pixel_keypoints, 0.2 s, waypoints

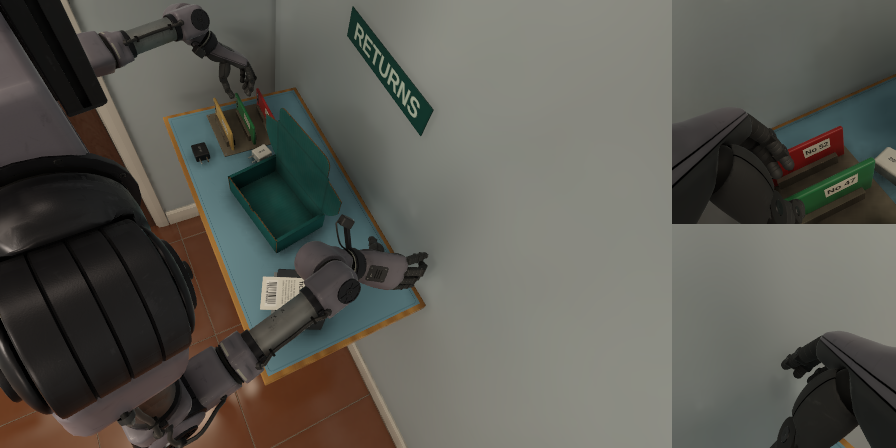R 132 57 847, 32 -21 92, 90 36 -23, 96, tips 15 -12 123, 26 105 124, 5 106 125, -16 106 122, -40 102 103. L -272 -372 1100, 0 72 69, -89 31 -33, 30, tips 15 -24 124, 22 -69 126, 5 -69 125, -13 -70 122, -33 -70 110. Base. Camera 912, 14 -49 -86

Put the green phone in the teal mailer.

R548564500 L396238502397305503411301500t500498500i500502500m500502500r500501500l500502500 B500500500
